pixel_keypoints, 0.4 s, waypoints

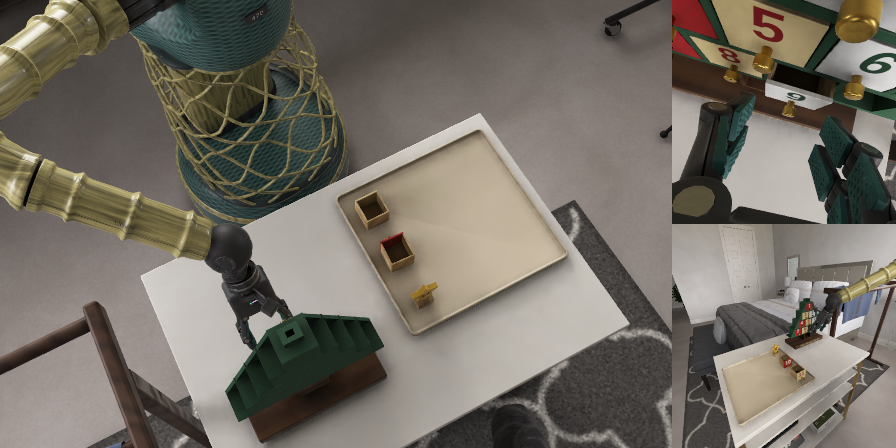R -126 208 1419, 26 72 64, -89 44 -13, 62. Base. Camera 1491, -6 -41 -91

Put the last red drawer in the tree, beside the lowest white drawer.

R413598500443653498424668502 B500500500
